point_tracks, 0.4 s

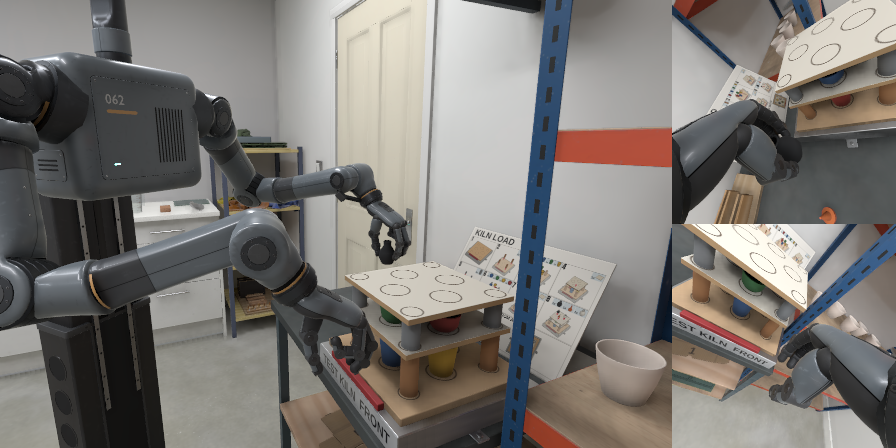R -1 207 578, 0 98 21, 97 -5 24, 38, tips 17 20 124, 26 74 124, 6 74 125, -13 41 67. L 137 75 1019, 1 98 21, -82 -11 56, 35, tips 16 -19 123, 26 -72 125, 6 -70 125, -14 -43 56. Base. Camera 498, 0 -98 -21
0: (334.4, 285.4, 0.553)
1: (315.6, 364.0, 0.571)
2: (353.0, 358.6, 0.585)
3: (0.017, 0.020, 0.124)
4: (0.026, 0.074, 0.124)
5: (0.006, 0.074, 0.125)
6: (-0.013, 0.041, 0.067)
10: (387.7, 206.7, 0.994)
11: (377.6, 250.0, 1.035)
12: (396.4, 253.2, 1.004)
13: (0.016, -0.019, 0.123)
14: (0.026, -0.072, 0.125)
15: (0.006, -0.070, 0.125)
16: (-0.014, -0.043, 0.056)
base: (0.000, 0.000, 0.000)

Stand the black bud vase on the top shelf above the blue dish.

0: (334.4, 285.6, 0.552)
1: (315.6, 364.2, 0.570)
2: (353.0, 358.8, 0.584)
4: (0.026, 0.073, 0.124)
10: (394.3, 189.3, 0.909)
11: (385.7, 237.7, 0.945)
12: (400.9, 239.9, 0.922)
13: (0.017, -0.030, 0.122)
14: (0.026, -0.067, 0.124)
15: (0.006, -0.066, 0.124)
16: (-0.013, -0.043, 0.056)
